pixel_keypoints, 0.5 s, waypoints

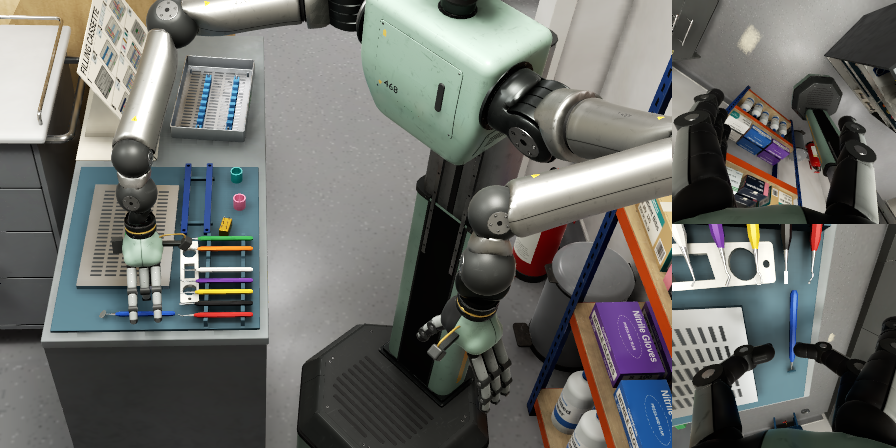R -382 134 1798, -3 82 57, 15 57 -81, 19, tips 0 -19 129, 23 102 129, 0 18 131, -23 102 129. L 191 217 1373, -6 68 73, -67 -57 47, 126, tips 0 76 145, 23 -74 147, 0 -74 147, -23 -74 147. Base. Camera 1487, 6 -68 -73

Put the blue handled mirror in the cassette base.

R304547495309611494308626496t500500500i500500501m500500500r500501500 L635637500587662500657752500 B500500500
